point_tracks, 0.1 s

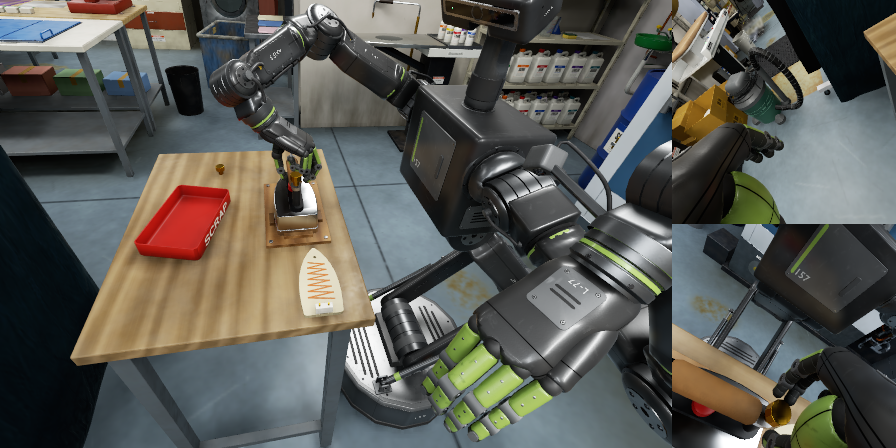R -90 -109 721, -7 75 65, 99 -1 11, 32, tips 15 23 125, 24 70 126, 6 70 126, -10 40 66, -21 39 59. L 143 141 324, -7 76 65, 89 -24 38, 96, tips 15 12 123, 21 -106 124, 4 -106 125, -13 -107 122, -28 -104 102. Base. Camera 1406, 6 -76 -65
0: (293.9, 122.1, 0.643)
1: (282.6, 173.8, 0.718)
2: (306.4, 174.0, 0.724)
3: (0.015, 0.023, 0.125)
4: (0.024, 0.070, 0.126)
5: (0.006, 0.070, 0.126)
6: (-0.010, 0.040, 0.066)
7: (-0.021, 0.039, 0.059)
10: (536.6, 289.0, 0.246)
11: (518.7, 342.1, 0.346)
12: (434.0, 390.1, 0.302)
13: (0.015, 0.012, 0.123)
14: (0.021, -0.106, 0.124)
15: (0.004, -0.106, 0.125)
16: (-0.013, -0.107, 0.122)
17: (-0.028, -0.104, 0.102)
base: (0.000, 0.000, 0.000)

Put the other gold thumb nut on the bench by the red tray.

0: (293.7, 121.9, 0.643)
1: (284.1, 170.6, 0.728)
2: (305.2, 176.7, 0.715)
4: (0.024, 0.071, 0.125)
10: (537.1, 288.9, 0.246)
11: (518.9, 342.0, 0.346)
12: (434.3, 390.0, 0.302)
